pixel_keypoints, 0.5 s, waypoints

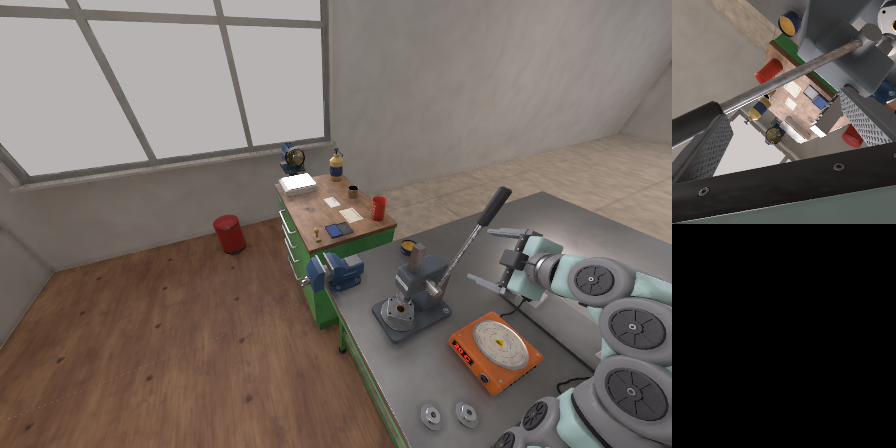R 364 77 548, -5 -4 100, -40 92 2, 110. Base. Camera 875, 0 -79 -61

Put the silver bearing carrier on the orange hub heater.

R651625574614564567624643550 B500500500
